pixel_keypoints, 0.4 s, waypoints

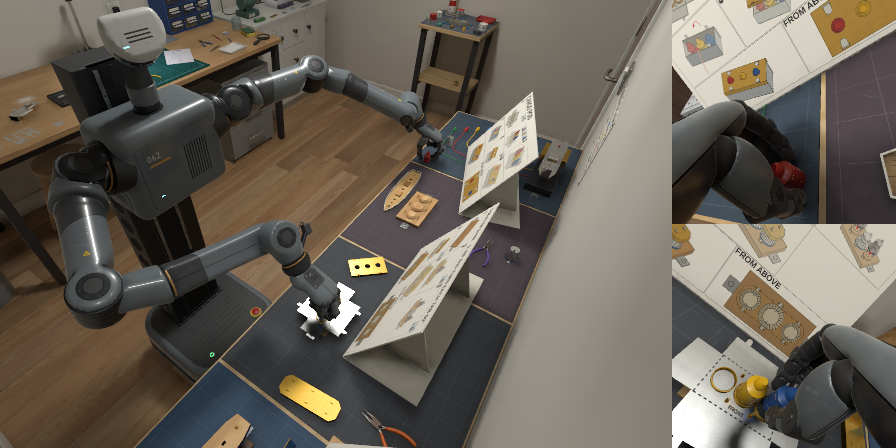R -31 201 934, -3 72 69, 83 41 -39, 16, tips 17 28 123, 25 61 125, 6 61 124, -14 42 57. L 347 -256 1472, -3 72 69, -100 -7 2, 30, tips 17 -22 124, 25 -69 125, 6 -68 125, -13 -40 66. Base. Camera 1658, 3 -72 -70

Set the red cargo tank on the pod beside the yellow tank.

R487583512482626508489632514t501511497i500496498m500495498r500500500 L597356500587398500593398501t500491500i500509499m500509499r500500500 B500500500
